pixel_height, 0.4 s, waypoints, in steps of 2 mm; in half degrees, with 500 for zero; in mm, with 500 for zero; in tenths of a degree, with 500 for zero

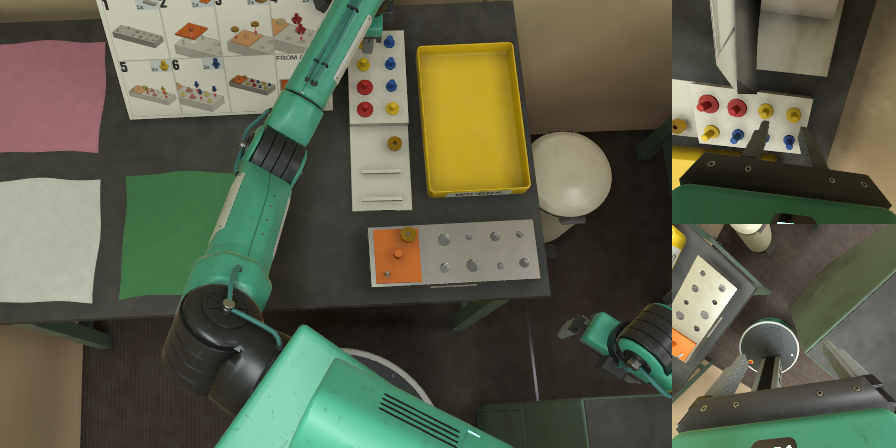R 412 1127 92, 0 100 0, 82 0 -57, 110. L 66 1291 737, 1 100 0, 3 0 100, 44. Base. Camera 2221, 0 97 26, 100 0 0

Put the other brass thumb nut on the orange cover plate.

R598353547500500500500 L389081473499554500500 B500500500
